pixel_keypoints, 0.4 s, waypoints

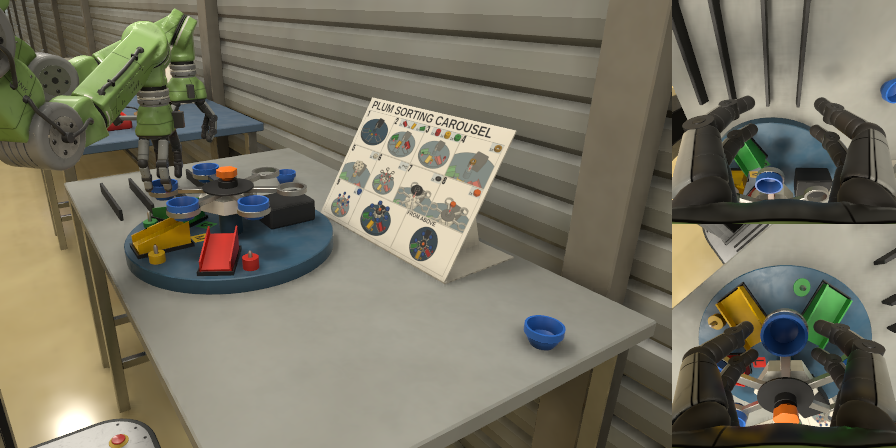R -348 -93 1107, 0 92 39, -3 -39 92, 67, tips 19 -41 147, 18 41 147, -18 42 146, -18 -41 146. L -362 -215 1360, 1 92 38, 85 -21 49, 66, tips 18 41 147, 18 -40 146, -18 -40 146, -18 41 147. Base. Camera 489, 0 -92 -39

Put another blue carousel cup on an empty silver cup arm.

R357322378358432381367413385t500499500i500500500m500499500r500499500 L349297499370367498339373501t500500500i500500500m500500500r500500500 B500500500
